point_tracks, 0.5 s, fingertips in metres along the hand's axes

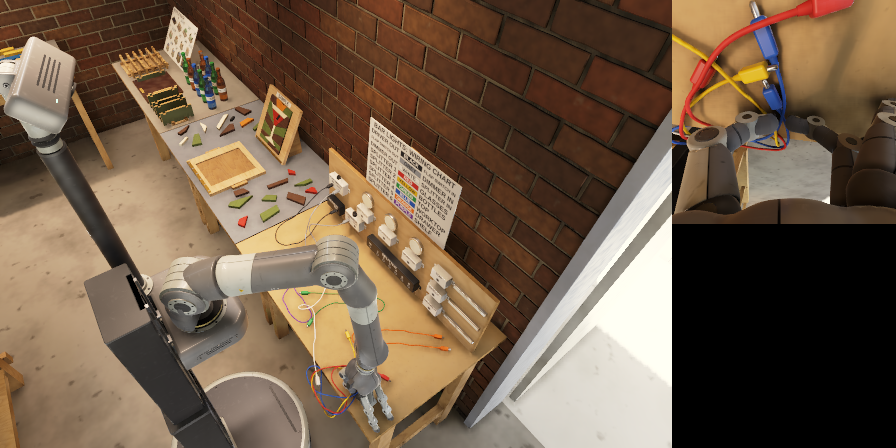R 66 566 1424, -13 75 65, 67 55 -50, 8, tips 0 -19 158, 30 123 158, 0 12 160, -30 120 161. Base. Camera 2280, 0 -67 -74
0: (361.0, 375.3, 1.346)
1: (352.0, 391.1, 1.431)
2: (357.9, 397.4, 1.417)
3 thumb: (0.000, -0.019, 0.158)
4 index: (0.030, 0.123, 0.158)
5 middle: (0.000, 0.012, 0.160)
6 ring: (-0.030, 0.120, 0.161)
base: (0.000, 0.000, 0.000)

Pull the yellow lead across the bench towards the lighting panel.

0: (361.3, 375.8, 1.347)
1: (353.0, 392.3, 1.430)
2: (357.4, 397.1, 1.420)
3 thumb: (0.000, -0.018, 0.158)
4 index: (0.030, 0.126, 0.156)
5 middle: (0.000, 0.006, 0.159)
6 ring: (-0.030, 0.125, 0.156)
